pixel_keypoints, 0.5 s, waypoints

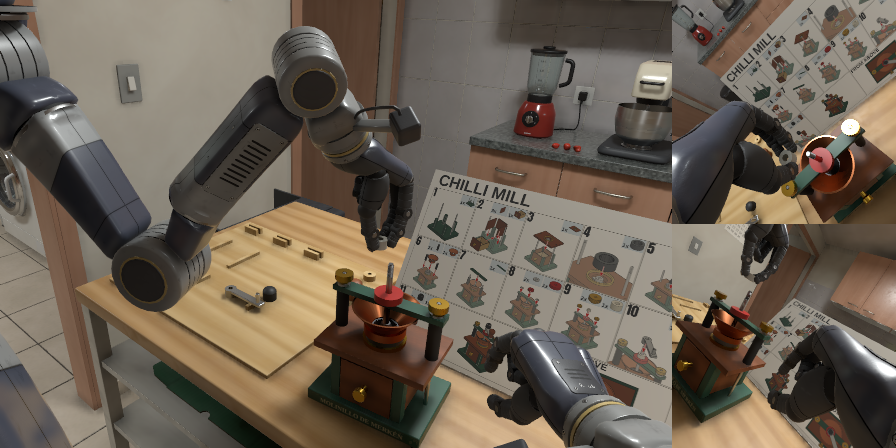R 173 173 533, -20 44 88, 3 -89 45, 12, tips 15 28 125, 15 65 126, 6 44 74, -10 40 66, -22 40 59. L 57 17 620, -3 92 40, -71 26 -66, 11, tips 15 -33 124, 24 -57 125, 6 -61 125, -10 -42 56, -22 -42 51. Base. Camera 1392, 3 -92 -40

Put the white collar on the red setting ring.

R722700502657756501654711501t500499500i500500500m500500499r500500501l500500499 L565391484552533491562527479t501488496i499505498m500507497r500501500l501501500 B500500500
